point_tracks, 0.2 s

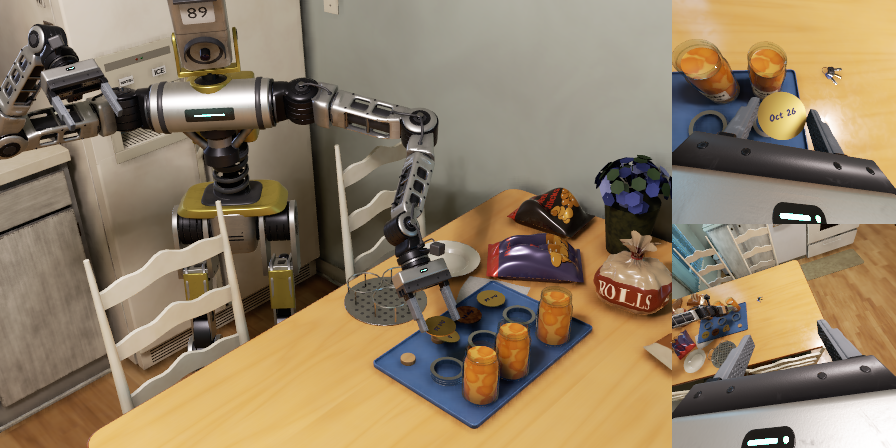R -478 -213 1545, 55 79 -28, -78 35 -52, 88. L 214 201 1629, 36 91 -21, -90 27 -36, 67. Base. Camera 1148, -6 -87 -50
0: (66.0, 70.9, 1.580)
1: (118.6, 107.7, 1.574)
2: (67.2, 123.1, 1.517)
10: (416.2, 266.5, 1.654)
11: (420.1, 326.2, 1.613)
12: (455.4, 313.2, 1.644)
base: (0.000, 0.000, 0.000)

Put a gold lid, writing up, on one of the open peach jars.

0: (65.9, 71.0, 1.579)
1: (118.4, 107.8, 1.573)
2: (67.0, 123.2, 1.517)
10: (428.9, 271.7, 1.621)
11: (439.3, 332.1, 1.581)
12: (471.0, 316.5, 1.620)
